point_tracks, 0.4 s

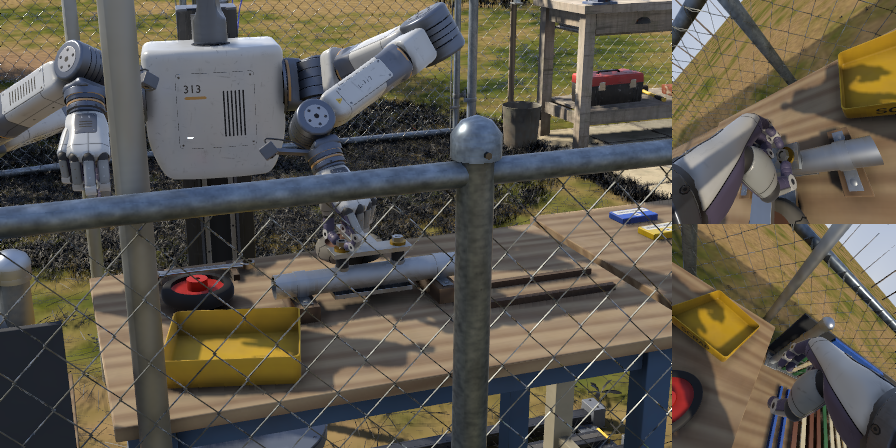R -367 -37 1507, 2 95 31, 17 31 -94, 48, tips 15 15 124, 24 78 125, 6 79 125, -10 40 66, -21 39 60. L 12 43 1620, 2 95 32, -58 -24 78, 11, tips 17 -29 106, 18 -65 107, 7 -44 65, -10 -41 57, -22 -41 51. Base. Camera 651, -2 -95 -31
0: (92.9, 124.2, 1.469)
1: (102.1, 193.3, 1.539)
2: (99.3, 205.6, 1.475)
3: (0.015, 0.015, 0.124)
4: (0.024, 0.078, 0.125)
5: (0.006, 0.079, 0.125)
6: (-0.010, 0.040, 0.066)
7: (-0.021, 0.039, 0.060)
10: (340.5, 179.8, 1.582)
11: (336.7, 245.9, 1.632)
12: (347.4, 250.7, 1.608)
13: (0.017, -0.029, 0.106)
14: (0.018, -0.065, 0.107)
15: (0.007, -0.044, 0.065)
16: (-0.010, -0.041, 0.057)
17: (-0.022, -0.041, 0.051)
base: (0.000, 0.000, 0.000)

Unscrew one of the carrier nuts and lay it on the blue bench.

0: (92.8, 124.3, 1.469)
1: (101.9, 193.3, 1.539)
2: (99.2, 205.7, 1.474)
6: (-0.010, 0.040, 0.067)
10: (341.0, 179.8, 1.581)
11: (344.1, 245.3, 1.633)
12: (340.8, 251.5, 1.604)
13: (0.018, -0.029, 0.106)
14: (0.017, -0.065, 0.107)
15: (0.007, -0.043, 0.073)
16: (-0.010, -0.040, 0.064)
17: (-0.021, -0.040, 0.058)
